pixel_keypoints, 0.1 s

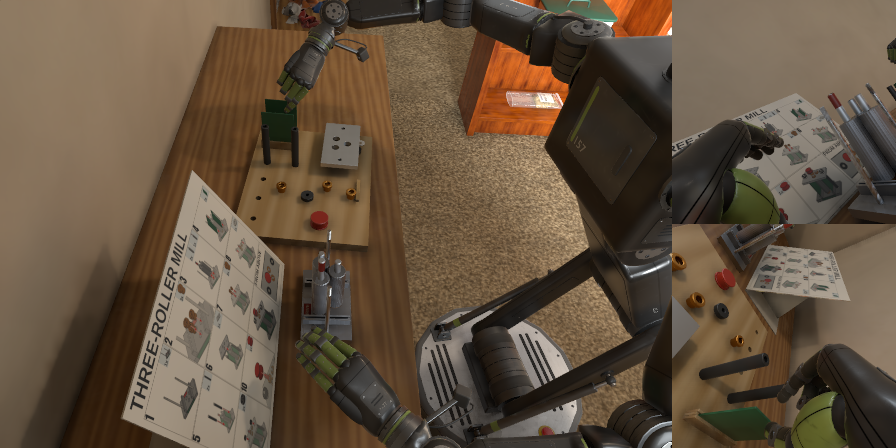R -109 -284 1163, -54 63 57, -11 61 -78, 11, tips 15 28 124, 15 65 126, 6 44 74, -10 40 66, -22 39 59. L -8 220 785, -57 -6 82, 44 82 37, 96, tips 15 12 123, 21 -106 124, 4 -106 125, -13 -107 122, -28 -104 102. Base. Camera 839, 5 -67 -74

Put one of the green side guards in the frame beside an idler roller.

R479269510455324511452334507t500500500i500501500m500500500l500500500 L542740500510740500478663500t500500500i500500500m500500500 B500500500
